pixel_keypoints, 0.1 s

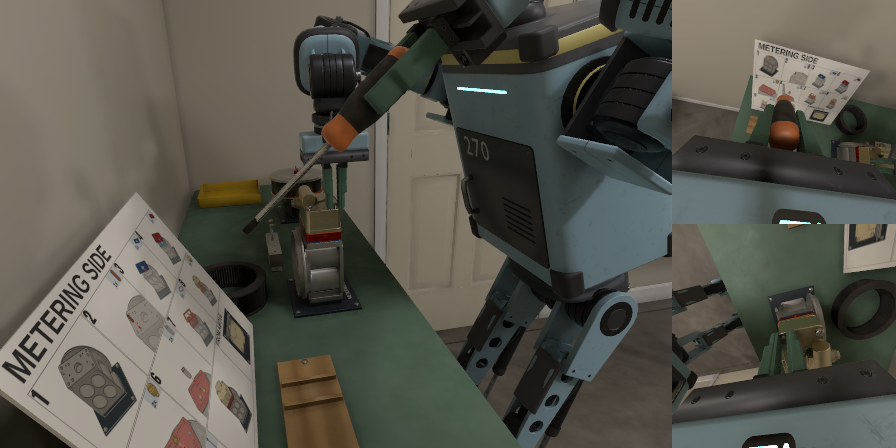R -1 -41 757, 3 93 37, -98 10 -18, 10. L 34 -113 370, -70 71 10, -21 -33 92, 29. Base. Camera 1276, -3 -94 -35

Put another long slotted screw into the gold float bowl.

R496366502503467501493468503 L639149500534303479544306523 B500500500
